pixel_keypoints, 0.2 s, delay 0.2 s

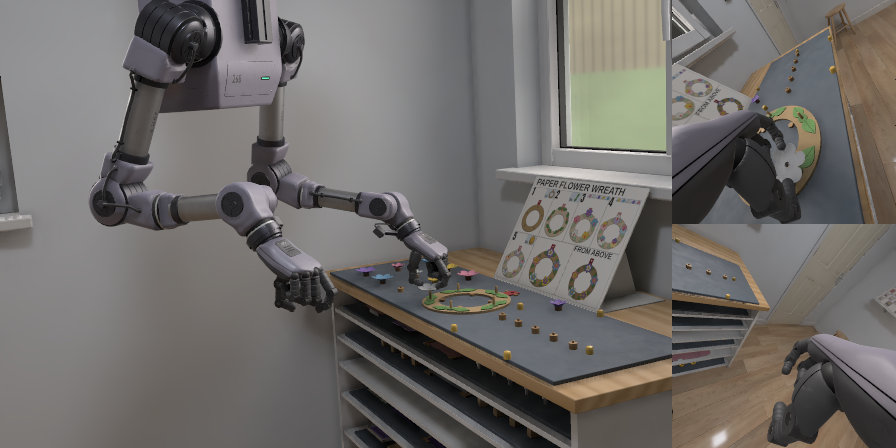R -55 156 1388, 7 98 16, 85 2 -52, 22, tips 15 21 109, 23 73 110, 5 43 74, -11 40 66, -27 37 59. L 228 155 1923, 8 98 16, -81 -3 58, 24, tips 15 -20 108, 23 -73 110, 5 -44 68, -12 -41 61, -27 -39 56. Base. Camera 519, -7 -98 -16

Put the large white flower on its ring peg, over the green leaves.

R462531500459630499477633501t500500500i500499500m500500500r500500499l500501499 L590529501587600500600602503t500497500i500502499m500500500r500500501l500500500 B500500500
